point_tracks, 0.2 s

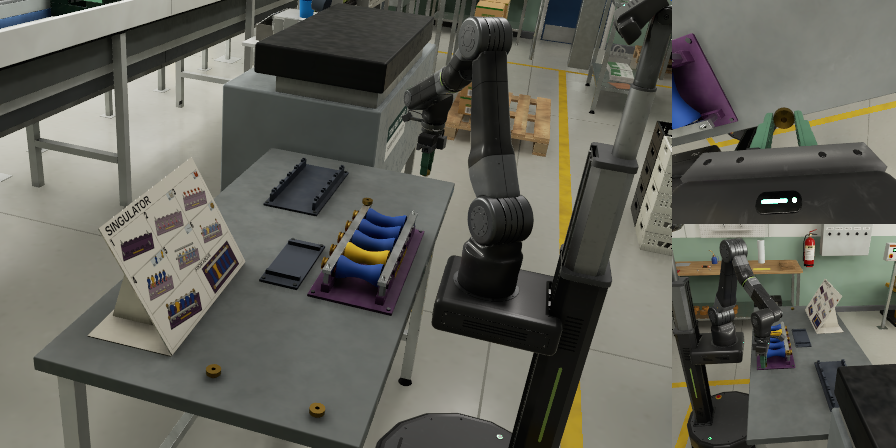R 273 -166 2139, -9 89 44, 44 -36 82, 29. Base. Camera 916, 9 -89 -44
0: (431.0, 130.7, 2.086)
1: (422.1, 170.7, 2.119)
2: (427.6, 165.9, 2.159)
base: (0.000, 0.000, 0.000)

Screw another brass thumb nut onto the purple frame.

0: (429.3, 133.3, 2.062)
1: (422.6, 172.5, 2.106)
2: (423.9, 170.2, 2.123)
